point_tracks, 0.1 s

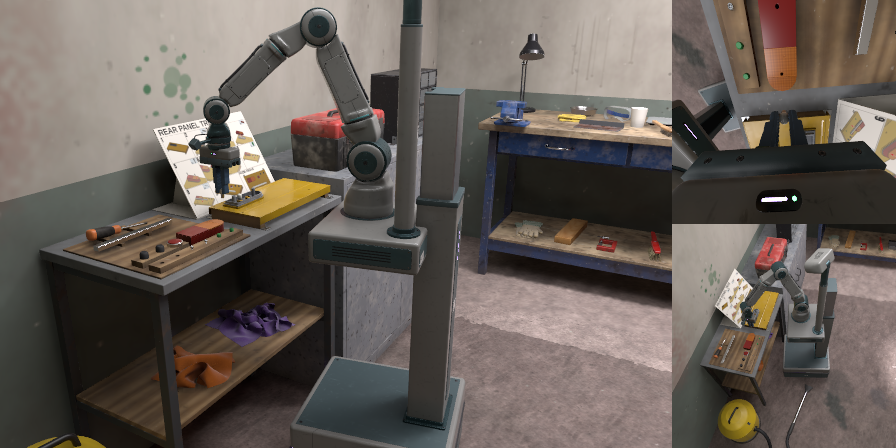R -325 -100 1688, 0 94 33, -87 -16 47, 13. Base. Camera 1433, 0 -94 -33
0: (218.1, 146.5, 1.648)
1: (225.6, 188.8, 1.680)
2: (216.5, 187.2, 1.696)
base: (0.000, 0.000, 0.000)

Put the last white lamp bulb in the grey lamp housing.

0: (227.3, 142.7, 1.698)
1: (232.7, 183.5, 1.733)
2: (227.3, 182.6, 1.742)
